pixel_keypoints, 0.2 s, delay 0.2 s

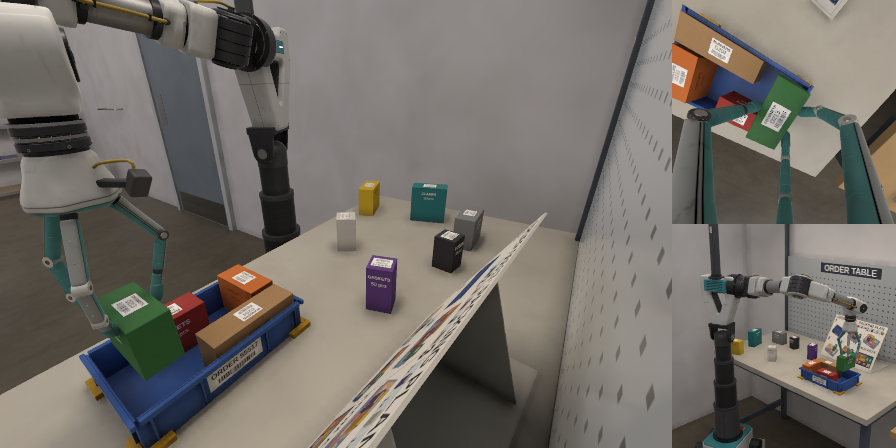R -277 112 400, 3 92 39, -61 33 -72, 54, tips 0 -44 199, 22 17 202, -23 17 202. Base. Camera 432, -4 -91 -41

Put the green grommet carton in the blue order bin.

R233517469294628459239668483t500513499i503493500m497493500 B500500500
